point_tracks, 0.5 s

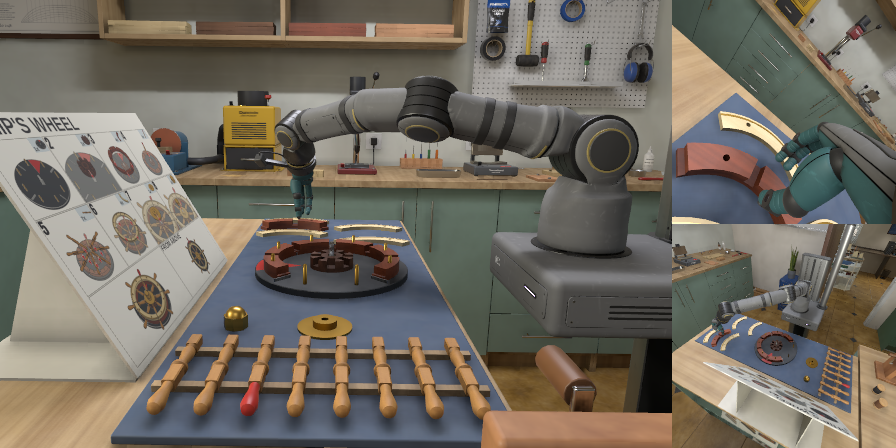R -79 -29 1163, -1 98 21, 18 -21 96, 35, tips 13 16 104, 18 63 106, 4 63 105. Base. Camera 268, 1 -98 -21
0: (300.4, 158.1, 1.138)
1: (297.5, 212.6, 1.137)
2: (303.4, 208.3, 1.189)
3: (0.013, 0.016, 0.104)
4: (0.018, 0.063, 0.106)
5: (0.004, 0.063, 0.105)
base: (0.000, 0.000, 0.000)

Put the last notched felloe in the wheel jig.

0: (300.9, 168.1, 1.142)
1: (298.1, 222.4, 1.141)
2: (303.8, 217.6, 1.194)
4: (0.018, 0.064, 0.106)
